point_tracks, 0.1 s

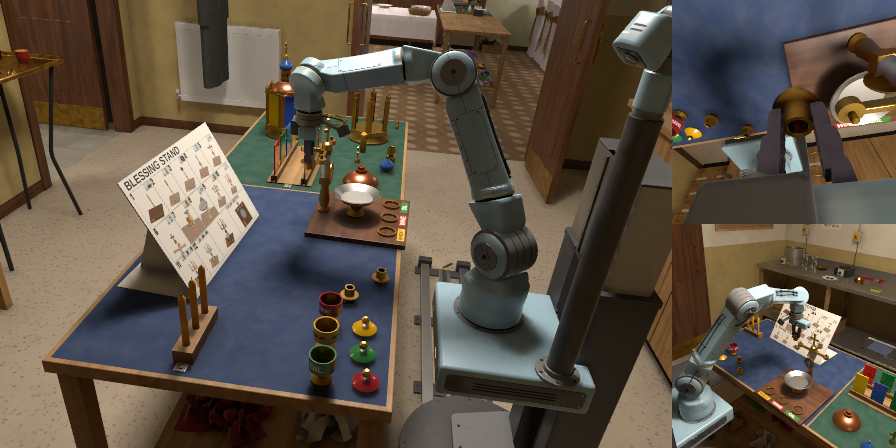R -71 -169 1329, -6 88 48, 16 -47 87, 22. Base. Camera 731, 6 -88 -48
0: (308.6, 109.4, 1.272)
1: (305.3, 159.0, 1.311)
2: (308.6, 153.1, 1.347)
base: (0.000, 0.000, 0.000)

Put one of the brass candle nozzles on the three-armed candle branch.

0: (305.2, 92.0, 1.302)
1: (302.4, 140.4, 1.345)
2: (305.1, 136.2, 1.374)
